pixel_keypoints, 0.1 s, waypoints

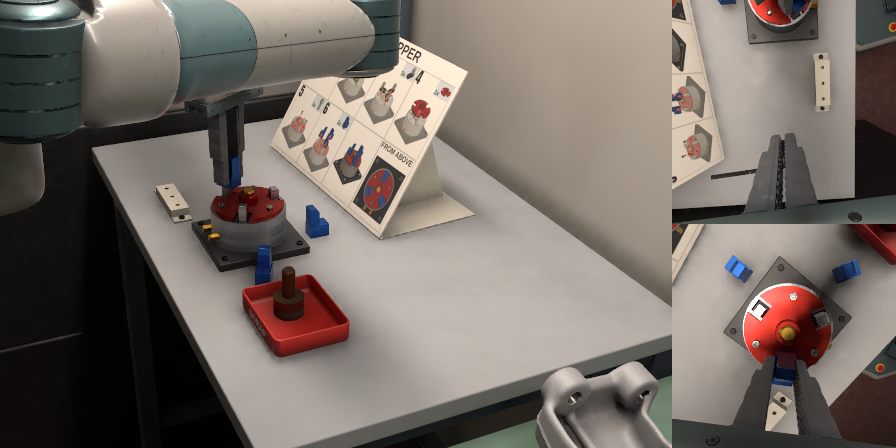R -170 -81 1446, -1 88 48, -58 38 -72, 23. L -222 -272 1557, -1 88 47, -88 22 -43, 4. Base. Camera 735, 1 -88 -48

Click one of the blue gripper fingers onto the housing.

R389321502397424496388430507 L366157500364263501375260499 B500500500
